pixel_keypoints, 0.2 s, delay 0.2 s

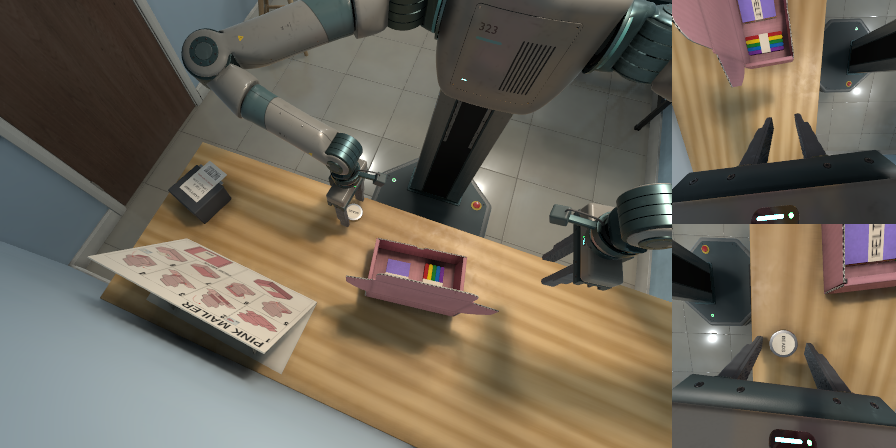R 46 -40 976, 13 43 90, -48 82 -32, 78. L 426 90 686, 5 39 92, 25 -90 36, 40. Base. Camera 1753, -5 -39 -92

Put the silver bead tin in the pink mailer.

R511448516523461514508501514 L749537500 B500500500
